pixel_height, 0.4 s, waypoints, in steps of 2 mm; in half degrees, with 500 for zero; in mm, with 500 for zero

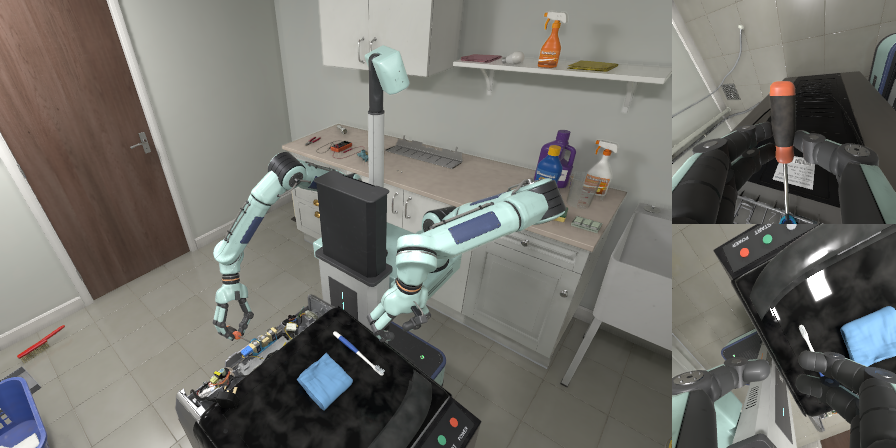R 114 778 681, -11 99 11, -95 -8 -29, 31, tips 0 -28 159, 15 26 160, -15 25 160. L -415 1006 907, 0 88 -48, 72 33 61, 20, tips 0 22 176, 15 -21 178, -15 -20 178. Camera 1869, -3 54 84, 100 6 0

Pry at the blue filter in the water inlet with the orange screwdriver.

R396330545500500500499t500500500i500500500m500500500 L234332431500500500485t500481492i500517494m500513496
